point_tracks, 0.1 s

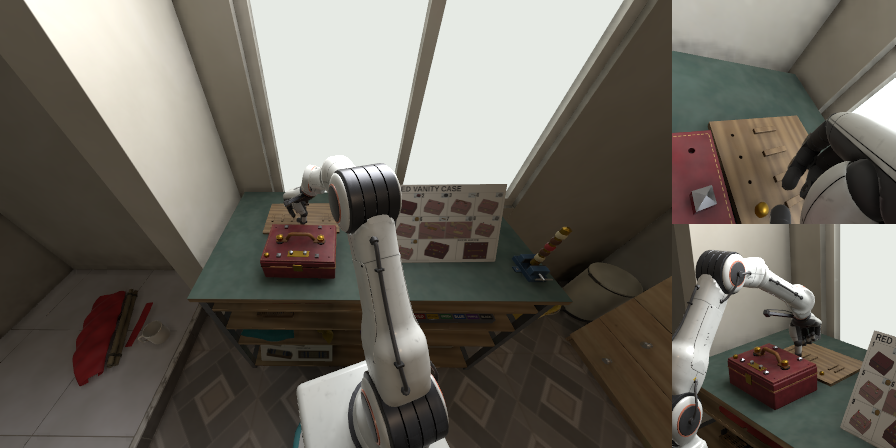R -171 -20 985, -1 73 68, -64 -52 56, 9, tips 24 45 155, 25 88 156, 9 62 105, -14 57 94, -30 56 84. Base. Camera 708, 0 -74 -68
0: (292.9, 196.2, 0.903)
1: (298.0, 220.2, 0.977)
2: (294.4, 216.8, 0.993)
3: (0.024, 0.045, 0.155)
4: (0.025, 0.088, 0.156)
5: (0.009, 0.062, 0.105)
6: (-0.014, 0.057, 0.094)
7: (-0.030, 0.056, 0.084)
base: (0.000, 0.000, 0.000)

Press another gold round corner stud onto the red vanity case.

0: (293.8, 201.0, 0.918)
1: (298.5, 224.1, 0.992)
2: (295.1, 220.7, 1.008)
7: (-0.030, 0.056, 0.085)
